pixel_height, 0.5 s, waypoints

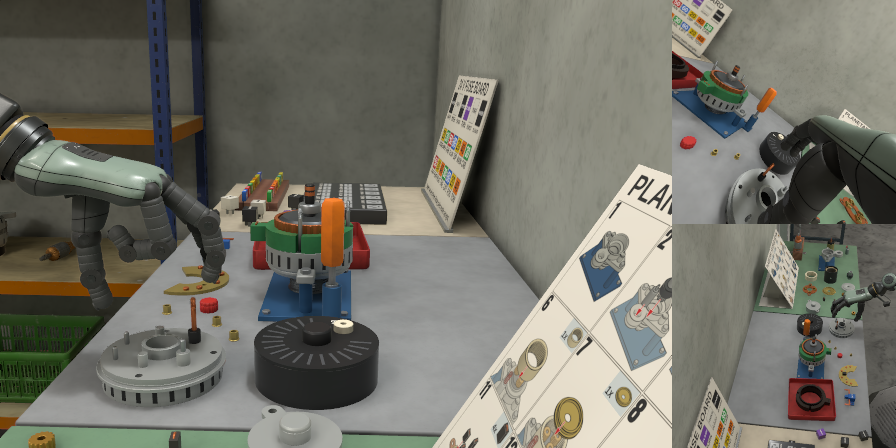R -182 218 620, 27 96 3, 96 -27 6, 97, tips 20 -2 149, 31 114 150, 8 114 150, -14 48 80. Base. Camera 323, 0 25 97, 100 -2 0

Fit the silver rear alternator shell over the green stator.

R128304087498484499500t500501500i500501500r500500500 B500500500
